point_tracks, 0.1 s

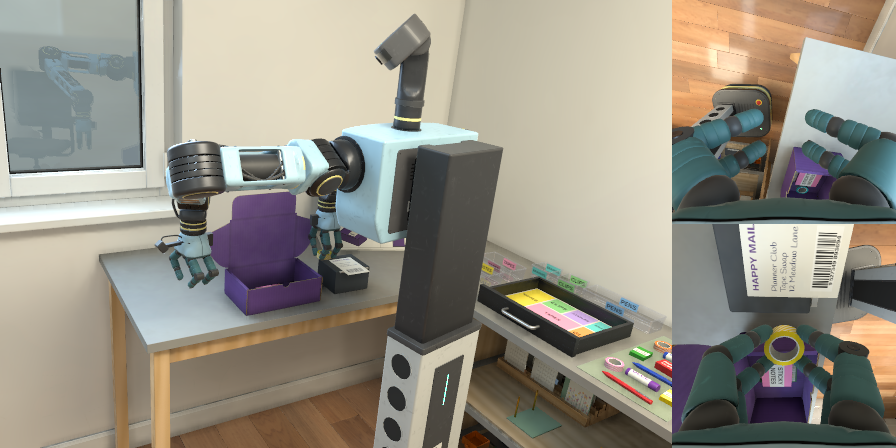R -34 85 1715, -8 94 32, 53 31 -79, 23, tips 19 -19 130, 19 21 130, -19 18 130, -19 -18 130. L -339 143 1382, -9 94 32, -67 -30 68, 36, tips 19 26 110, 19 -26 110, -19 -26 110, -19 26 111. Base. Camera 1542, 9 -94 -32
0: (326.2, 213.0, 1.676)
1: (319.5, 249.3, 1.732)
2: (327.1, 254.4, 1.698)
3: (0.019, -0.019, 0.130)
4: (0.019, 0.021, 0.130)
5: (-0.019, 0.018, 0.130)
6: (-0.019, -0.018, 0.130)
10: (192.2, 236.1, 1.343)
11: (185.8, 279.2, 1.401)
12: (197.7, 288.0, 1.363)
13: (0.019, 0.026, 0.110)
14: (0.019, -0.026, 0.110)
15: (-0.019, -0.026, 0.110)
16: (-0.019, 0.026, 0.111)
base: (0.000, 0.000, 0.000)

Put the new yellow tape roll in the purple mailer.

0: (298.2, 218.1, 1.641)
1: (293.0, 255.8, 1.691)
2: (297.8, 259.4, 1.669)
3: (0.018, -0.007, 0.126)
4: (0.019, 0.000, 0.123)
5: (-0.019, -0.001, 0.122)
6: (-0.019, 0.001, 0.123)
10: (192.0, 236.2, 1.343)
11: (185.7, 279.4, 1.401)
12: (197.5, 288.1, 1.363)
13: (0.019, 0.026, 0.111)
14: (0.019, -0.026, 0.111)
16: (-0.019, 0.027, 0.111)
